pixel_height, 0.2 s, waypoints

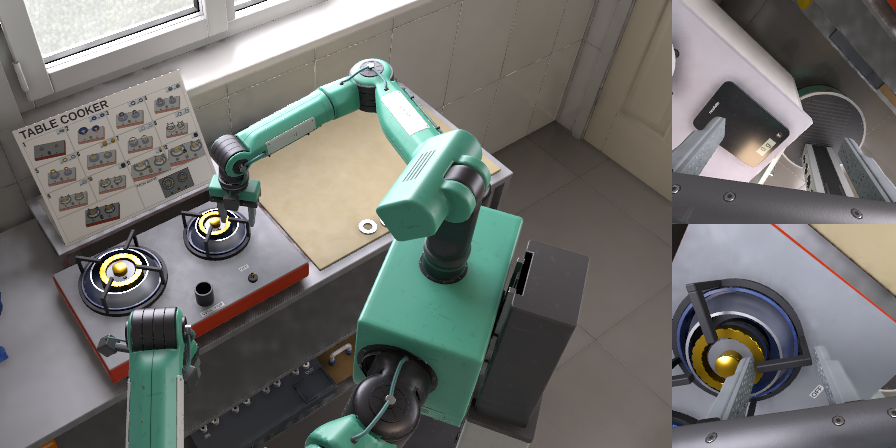R -195 1289 1150, 0 100 1, 99 1 -15, 58. L -233 1106 576, 0 100 0, 36 0 93, 110. Base. Camera 1428, 2 75 66, 100 -3 0

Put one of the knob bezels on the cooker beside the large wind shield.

R237218138500500501500 L175399322 B500500500
